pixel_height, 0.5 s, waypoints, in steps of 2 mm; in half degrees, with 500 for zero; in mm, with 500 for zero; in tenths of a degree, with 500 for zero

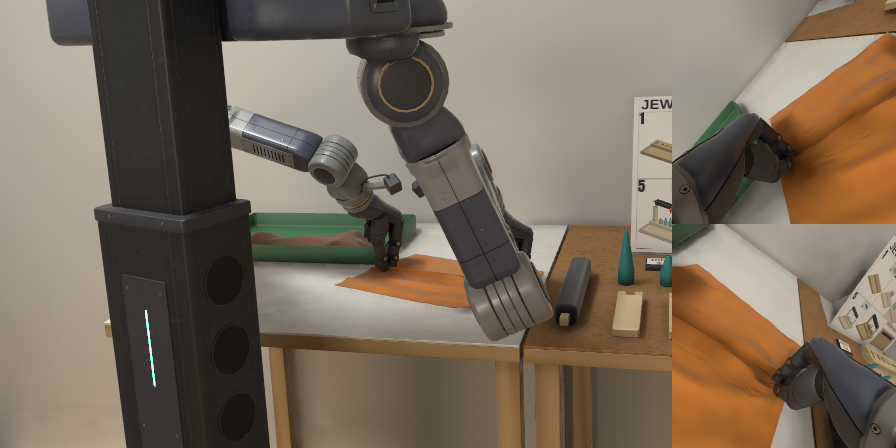R 236 486 1531, 0 100 0, 62 0 78, 0, tips 15 35 124, 23 47 125, 5 48 125, -10 40 59, -21 41 53. L 62 486 1673, 1 100 0, -63 1 -78, 0, tips 14 -36 125, 24 -48 125, 6 -50 125, -9 -40 58, -21 -41 53. Base. Camera 1281, -2 24 97, 100 7 0

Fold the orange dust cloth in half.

R494234438500500500501t502518494i497492497m500493496r499502498l500501497 L381220438500500500500t502480492i498508497m499508496r499498499l500499499 B500500500
